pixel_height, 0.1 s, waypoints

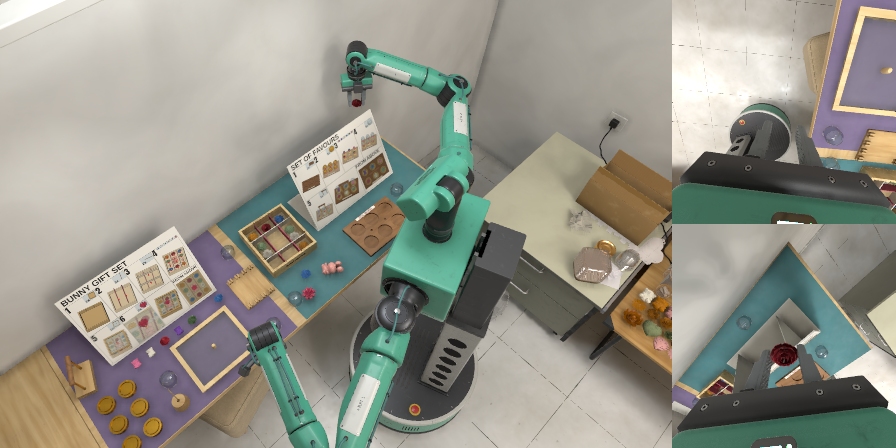R 47 1314 1385, 1 100 -6, 99 0 13, 38. L -215 1451 440, 1 100 -1, -62 1 78, 35. Base. Camera 1630, -2 84 54, 100 2 0

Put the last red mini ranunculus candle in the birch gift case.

R347113315499499500490 L274361178500500500500 B500500501
